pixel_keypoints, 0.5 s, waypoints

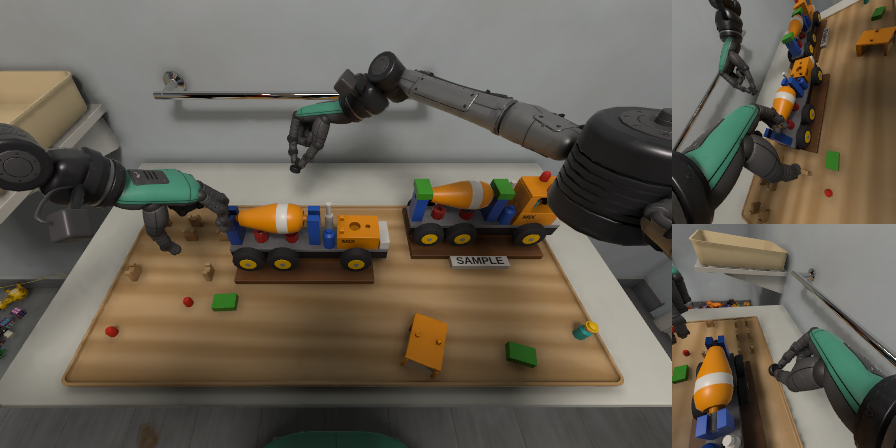R -71 -126 588, -36 80 48, -79 -53 31, 0, tips 16 39 124, 16 58 125, 7 44 67, -10 42 60, -22 41 54. L -215 17 470, 2 64 77, -78 49 -39, 61, tips 15 -9 124, 23 -85 126, 6 -85 126, -10 -40 66, -22 -40 59. Base. Head 0 43. Camera 1293, 0 -64 -77

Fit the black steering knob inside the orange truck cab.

R508309487471396425463387427t501506498i501494498m500500500l500500500 L327422457373520493403478450t500491500i500511500m500511500r500500501l501501500 B500500500 E500500
